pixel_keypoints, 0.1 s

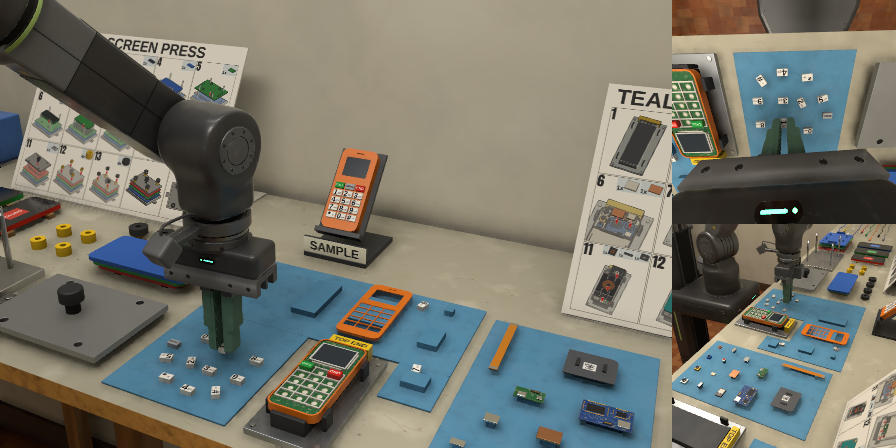R -123 126 777, -1 92 40, -93 -16 34, 8. Camera 454, 1 -92 -40

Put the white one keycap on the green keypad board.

R393518484406673483391662487
